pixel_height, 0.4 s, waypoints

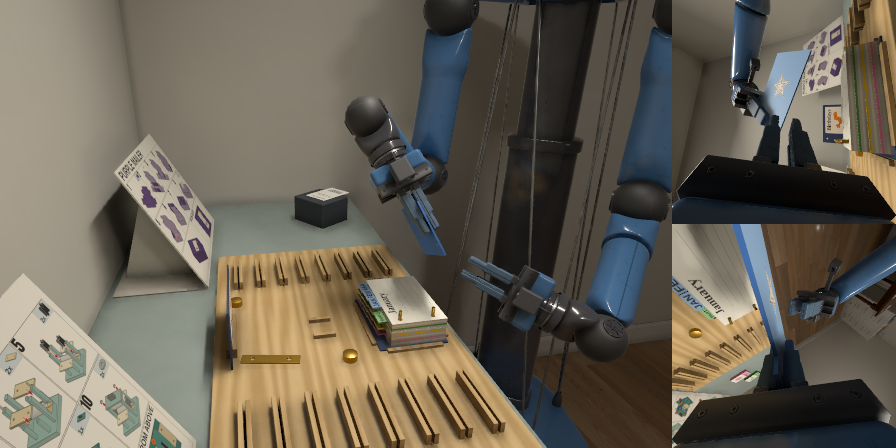R 158 278 721, 46 73 -51, 89 -42 20, 7. L 237 351 709, -85 -34 40, -44 88 -19, 16. Base. Camera 489, 0 36 93, 100 -1 0

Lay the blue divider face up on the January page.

R442229238501493468493 L490271158484511517500 B500500500
